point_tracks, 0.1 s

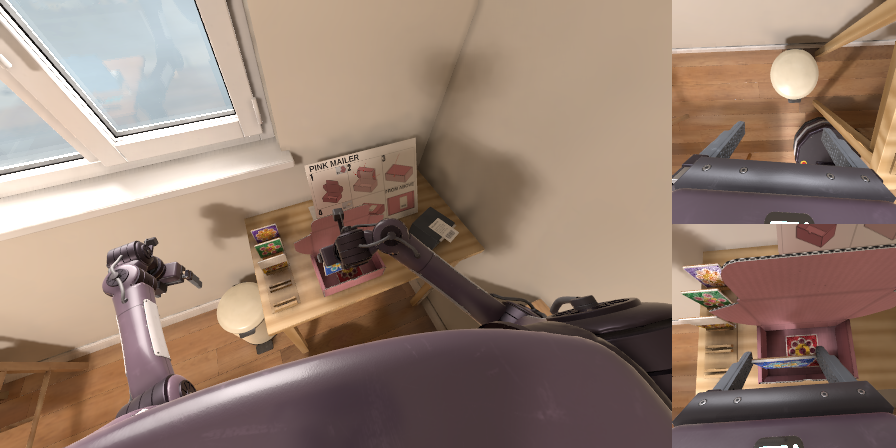R 1 84 697, -18 17 97, 93 -31 22, 89. L -488 200 736, 0 57 82, 97 -20 14, 110. Base. Head -14 55. Camera 793, 0 -57 -82
0: (344.2, 249.1, 0.581)
1: (317.9, 257.8, 0.685)
2: (352.5, 245.4, 0.709)
10: (153.0, 272.0, 0.638)
11: (199.4, 282.8, 0.745)
12: (154.7, 292.8, 0.727)
base: (0.000, 0.000, 0.000)
head: (-0.245, 0.957)

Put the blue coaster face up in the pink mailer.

0: (358.7, 245.6, 0.588)
1: (331.5, 255.6, 0.693)
2: (364.8, 244.1, 0.716)
10: (153.1, 271.9, 0.637)
11: (199.5, 282.8, 0.745)
12: (154.8, 292.8, 0.727)
